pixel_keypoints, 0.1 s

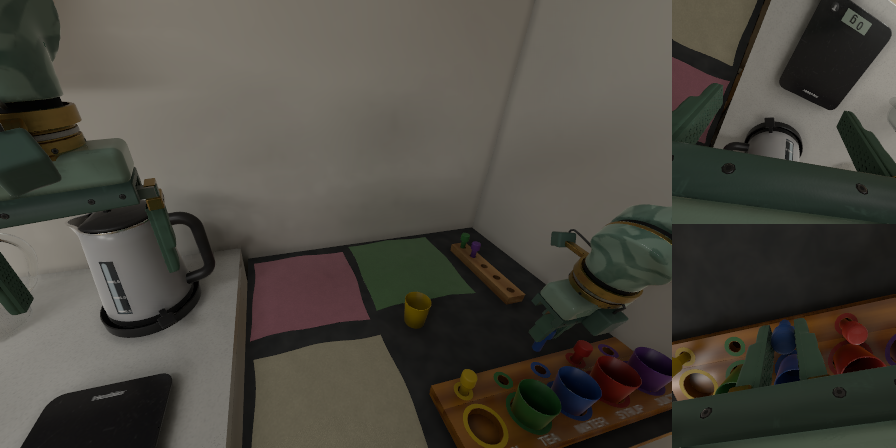R 347 177 469, -5 74 67, 97 -12 21, 21. L -226 50 273, 0 87 50, -88 24 -41, 110. Base. Head -28 30. Camera 1363, 0 -87 -50

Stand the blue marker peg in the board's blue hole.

R764620471705684477722676475 L201391502 B500500500
